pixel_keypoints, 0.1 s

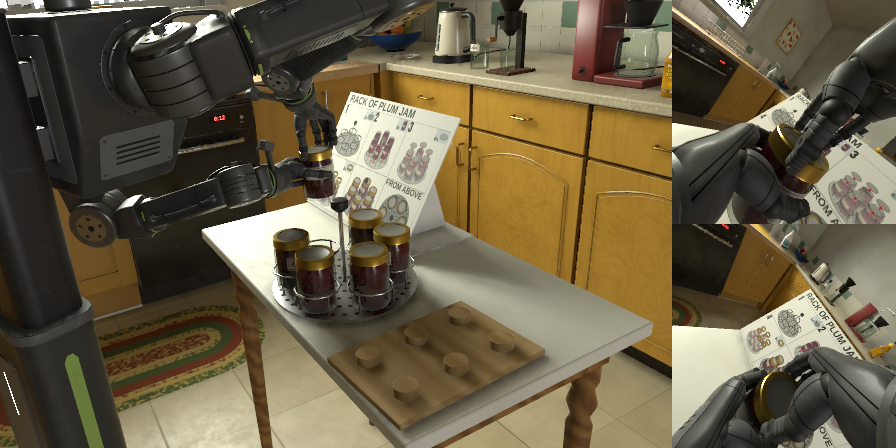R -47 -149 1174, 7 93 37, 43 -37 83, 60, tips 11 5 104, 18 77 106, 4 79 105, -10 75 102, -23 73 92. L -25 -113 1192, 97 1 23, 21 35 -91, 54, tips 13 -4 104, 18 -69 105, 4 -70 105, -11 -73 102, -24 -77 91. Base. Camera 532, -7 -92 -39

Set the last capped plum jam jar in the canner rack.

R470300500467395506483383494t507539491i498480499m500487499r500495500l499502499 L429413500489421506484410495t504456491i500526495m500514497r500508499l501502500 B500500500
